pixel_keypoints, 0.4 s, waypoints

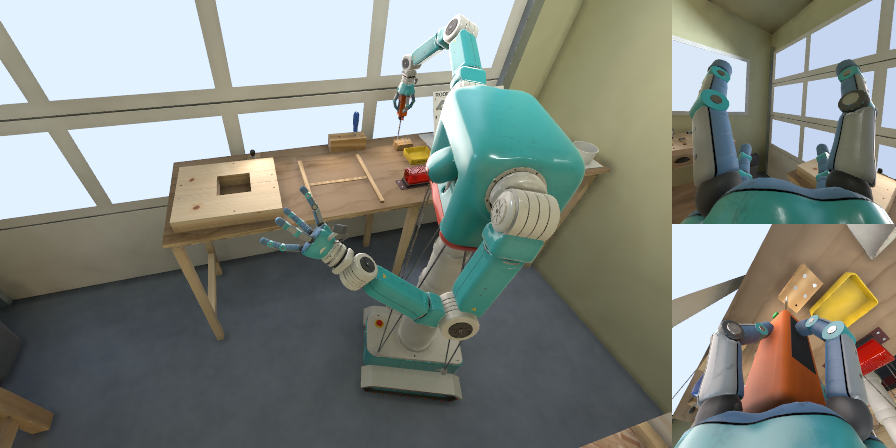R 330 -575 1582, -5 70 71, 15 71 -69, 35, tips 0 -24 122, 25 0 121, 0 25 121, -23 0 121. L -115 -17 712, -78 -60 -15, 62 -78 -11, 126, tips 0 73 123, 73 0 123, 0 -73 123, -73 0 123. Base. Camera 910, 3 -71 -70

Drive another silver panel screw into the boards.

R572271474565307472568313478t500531480i458500467m501458468r541500468 L490534500 B500500500
